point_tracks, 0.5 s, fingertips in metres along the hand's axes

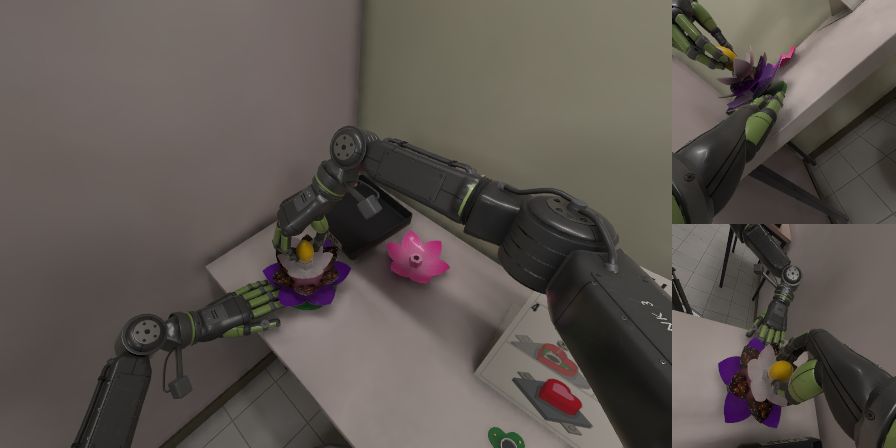R -60 50 631, 1 66 75, -94 26 -22, 27, tips 15 25 124, 24 67 125, 6 68 125, -10 43 56, -22 42 51. L -170 223 697, 29 47 83, -78 62 -9, 30, tips 56 -104 74, 27 -144 96, 5 -153 102, -17 -145 97, -40 -123 85. Base. Head 7 49. Camera 1418, 0 -66 -75
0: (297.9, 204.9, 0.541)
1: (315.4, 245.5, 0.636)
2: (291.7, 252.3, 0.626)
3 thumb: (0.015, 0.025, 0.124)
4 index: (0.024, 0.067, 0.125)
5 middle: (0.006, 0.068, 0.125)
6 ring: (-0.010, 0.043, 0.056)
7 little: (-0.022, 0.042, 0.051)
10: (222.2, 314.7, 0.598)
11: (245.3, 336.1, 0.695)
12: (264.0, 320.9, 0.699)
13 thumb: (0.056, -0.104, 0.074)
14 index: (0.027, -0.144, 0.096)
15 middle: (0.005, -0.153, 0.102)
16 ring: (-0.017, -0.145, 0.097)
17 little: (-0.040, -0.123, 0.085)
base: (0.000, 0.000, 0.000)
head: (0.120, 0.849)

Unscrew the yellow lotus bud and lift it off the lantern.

0: (296.9, 205.7, 0.540)
1: (314.0, 241.8, 0.642)
2: (290.8, 258.2, 0.617)
3 thumb: (0.015, 0.019, 0.124)
4 index: (0.025, 0.074, 0.125)
5 middle: (0.006, 0.074, 0.125)
6 ring: (-0.011, 0.043, 0.056)
7 little: (-0.021, 0.041, 0.051)
10: (225.0, 315.4, 0.605)
11: (247.6, 336.9, 0.700)
12: (261.2, 326.3, 0.705)
15 middle: (0.004, -0.132, 0.120)
16 ring: (-0.017, -0.146, 0.097)
